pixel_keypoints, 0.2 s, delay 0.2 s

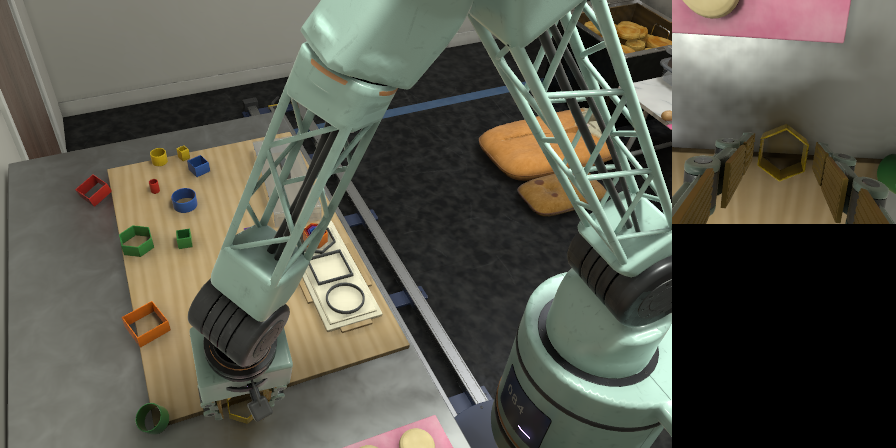R -147 278 987, -11 52 85, -96 17 -23, 68. Base. Camera 925, 1 -73 -68

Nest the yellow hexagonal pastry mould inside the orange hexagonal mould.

R406725500427752498386768503 B500500500
